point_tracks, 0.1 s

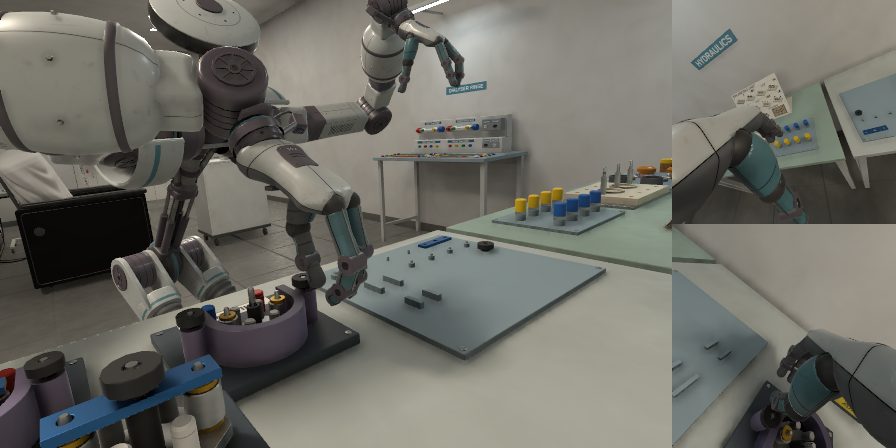R -13 65 467, 8 97 22, 70 10 -71, 27, tips 28 38 152, 34 85 155, 9 86 154. L 241 -370 1047, 7 97 23, -83 -6 55, 119, tips 22 14 152, 30 -130 154, 6 -130 154. Camera 241, -7 -97 -23
0: (314.6, 176.7, 0.440)
1: (310.5, 274.9, 0.484)
2: (338.1, 283.1, 0.450)
3: (0.028, 0.038, 0.152)
4: (0.034, 0.085, 0.155)
5: (0.009, 0.086, 0.154)
10: (425.5, 32.9, 1.020)
11: (402.1, 85.5, 1.085)
12: (452.9, 78.5, 1.008)
13: (0.022, 0.014, 0.152)
14: (0.030, -0.130, 0.154)
15: (0.006, -0.130, 0.154)

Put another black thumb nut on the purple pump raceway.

0: (295.6, 178.6, 0.446)
1: (292.7, 275.3, 0.490)
2: (319.9, 283.7, 0.455)
3: (0.018, 0.035, 0.153)
4: (0.033, 0.085, 0.154)
10: (424.8, 32.5, 1.018)
11: (401.5, 85.2, 1.084)
12: (452.3, 78.1, 1.007)
